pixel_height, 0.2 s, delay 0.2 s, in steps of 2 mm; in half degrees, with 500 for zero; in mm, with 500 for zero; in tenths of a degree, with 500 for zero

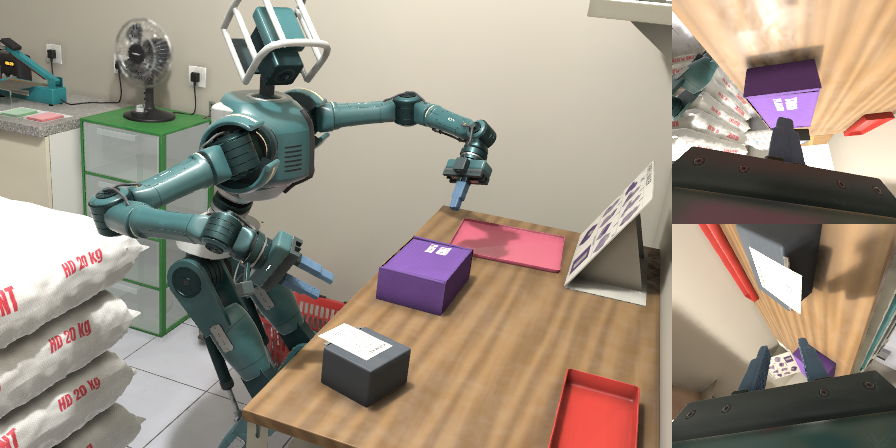R 17 579 1244, 88 47 10, -47 82 32, 40. L 346 560 1735, -31 75 -58, 73 -21 -66, 0. Base. Camera 1569, 3 34 94, 100 -8 0

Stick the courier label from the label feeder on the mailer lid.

R302320471502496485500 L455204505499493507501 B500500500
